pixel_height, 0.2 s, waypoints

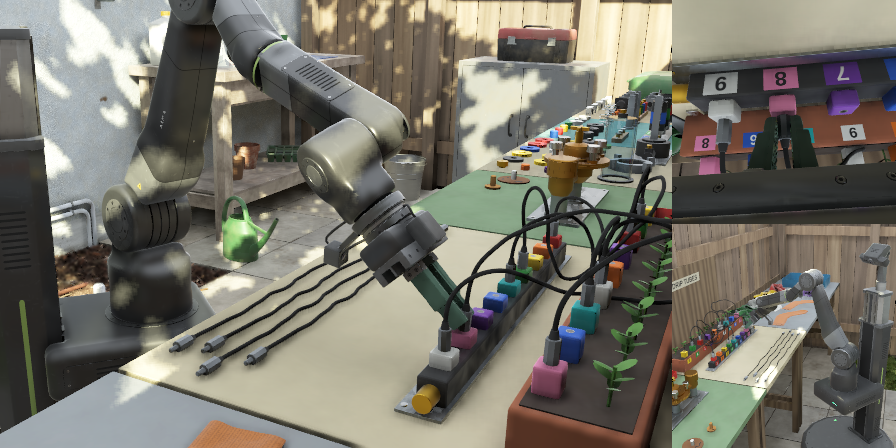R 142 335 786, 62 71 -34, 48 0 88, 12. Base. Camera 405, 0 28 96, 100 -1 0

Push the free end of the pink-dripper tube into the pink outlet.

R455311072500500500515 B500500500
